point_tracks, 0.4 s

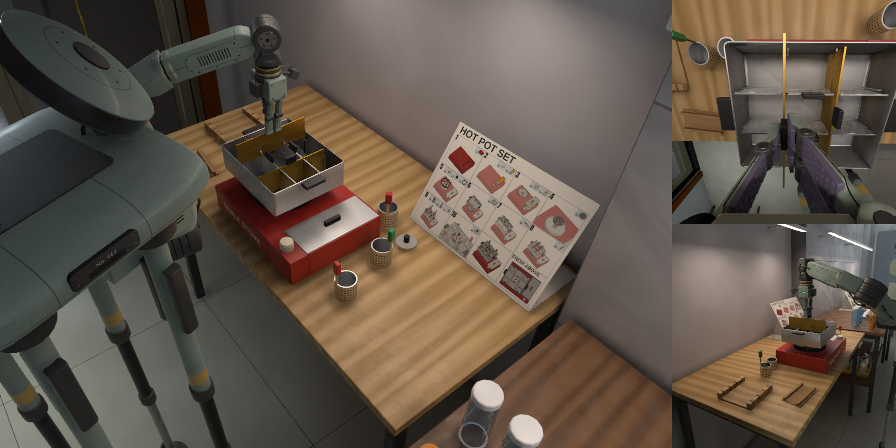R -168 -256 1458, -3 74 68, 61 55 -57, 7. Base. Camera 1080, 0 -73 -68
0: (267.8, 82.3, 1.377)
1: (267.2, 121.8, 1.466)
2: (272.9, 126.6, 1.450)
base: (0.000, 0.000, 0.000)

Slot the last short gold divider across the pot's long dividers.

0: (268.6, 86.0, 1.387)
1: (268.4, 126.2, 1.472)
2: (272.6, 129.6, 1.460)
